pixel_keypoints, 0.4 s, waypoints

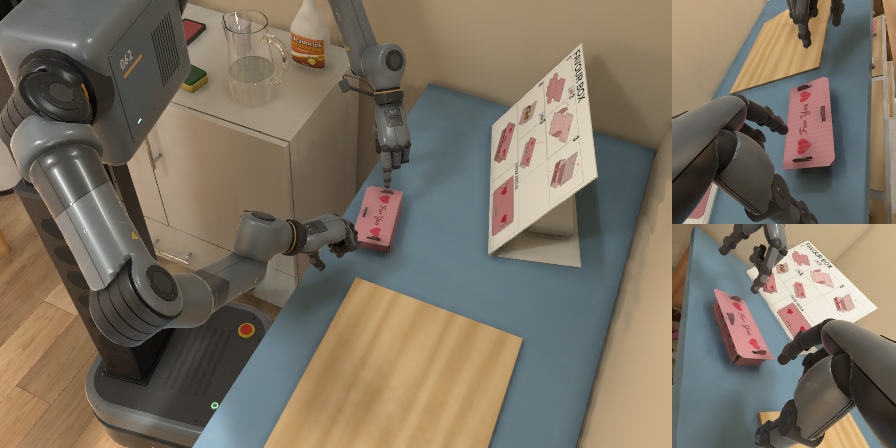R 4 54 1344, 33 55 77, 81 -59 8, 47, tips 17 3 124, 27 89 125, 6 44 75, -13 40 67. L 109 -130 1491, 1 66 75, -22 -73 65, 61, tips 17 7 123, 28 -98 125, 6 -44 75, -13 -40 66. Base. Camera 1136, 0 -66 -76

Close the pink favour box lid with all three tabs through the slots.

R480489500487555500516523500t500500500i500500499m500500499r500500499 L577320506568368504579401507t500500500i500499500m500500500r500500500 B500500500
